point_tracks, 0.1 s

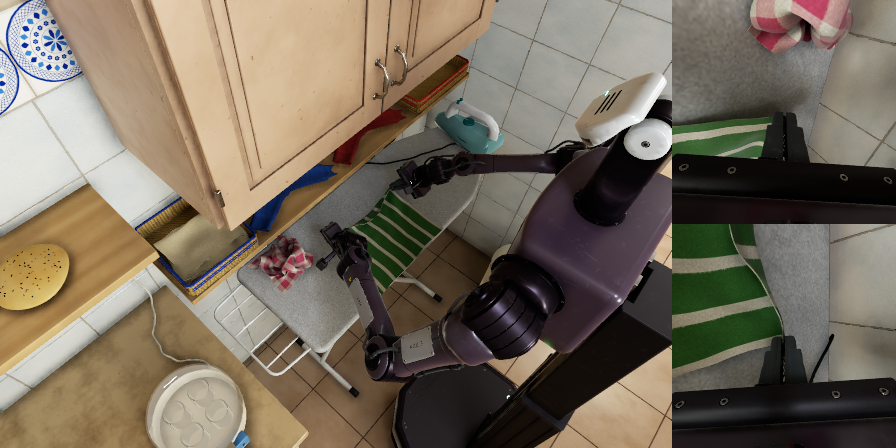R 194 -126 1563, -54 14 83, -56 -80 -23, 2. L -22 45 1445, -31 -6 95, -56 -79 -23, 1. Base. Camera 2140, -2 -58 -81
0: (418.2, 177.0, 1.464)
1: (395.2, 187.7, 1.566)
2: (391.7, 182.4, 1.561)
10: (340.3, 241.4, 1.331)
11: (325.9, 235.1, 1.442)
12: (329.9, 240.6, 1.447)
base: (0.000, 0.000, 0.000)

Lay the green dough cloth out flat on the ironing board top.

0: (418.0, 176.8, 1.465)
1: (394.8, 187.4, 1.567)
2: (391.6, 182.5, 1.562)
10: (340.4, 241.3, 1.331)
11: (326.1, 235.2, 1.442)
12: (329.8, 240.3, 1.447)
